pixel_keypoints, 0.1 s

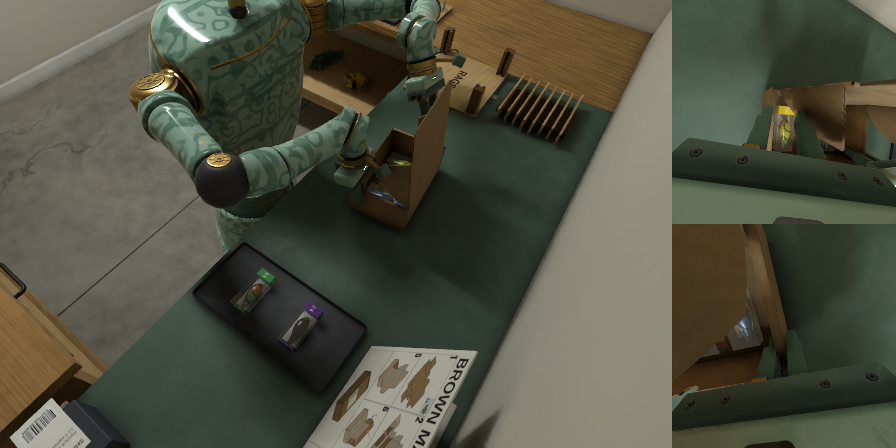R 59 -65 974, 15 63 76, -50 72 -49, 9. L 241 -252 987, 28 86 44, -58 51 -64, 29. Base. Camera 817, 0 -57 -82

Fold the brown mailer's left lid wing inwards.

R517406503525455500521464505 L590290467595370472605355475 B500500500
